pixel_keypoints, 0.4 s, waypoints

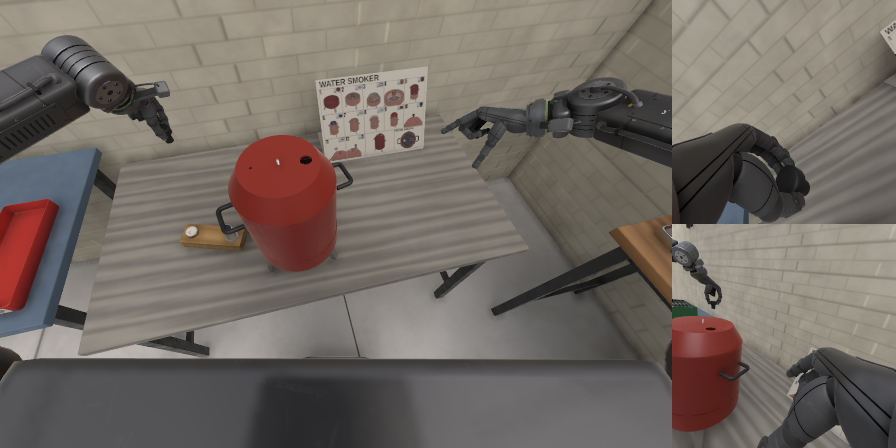R 258 -160 555, -55 57 61, -57 -79 23, 59, tips 13 -9 104, 13 88 104, 5 36 62, -8 34 55, -18 32 50. L -374 -204 578, 0 50 86, 37 80 -47, 24, tips 12 -19 104, 20 -56 105, 5 -57 105, -9 -36 47, -18 -35 43. Base. Head 0 59. Camera 817, 0 -51 -86

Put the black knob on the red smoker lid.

R678308500t500500500i500500500m500500500r500500500l500500500 L367262372395363400391349390t501486497i499507498m500506498r500501500l501501501 B500500500 E499500
